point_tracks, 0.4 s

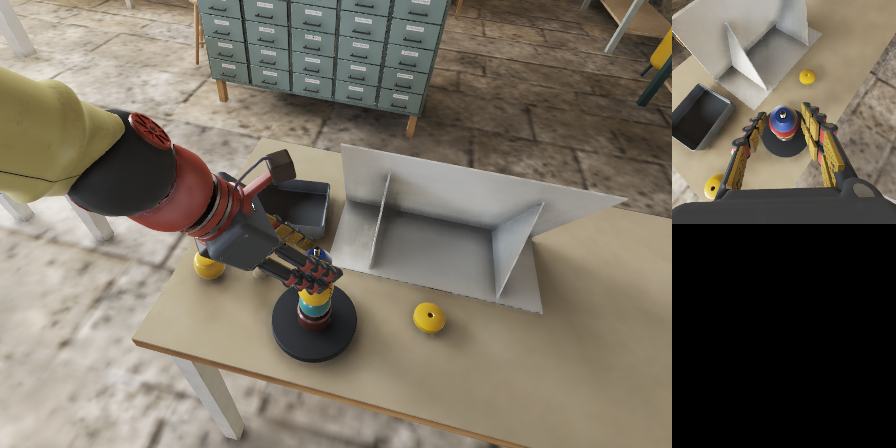R -33 49 508, 50 34 80, 45 69 -57, 57. Camera 604, 6 -66 -74
0: (252.8, 229.5, 0.413)
1: (300.4, 238.5, 0.530)
2: (323.0, 279.5, 0.486)

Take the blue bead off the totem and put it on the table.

0: (252.8, 229.6, 0.412)
1: (303.7, 244.5, 0.523)
2: (319.2, 272.6, 0.493)
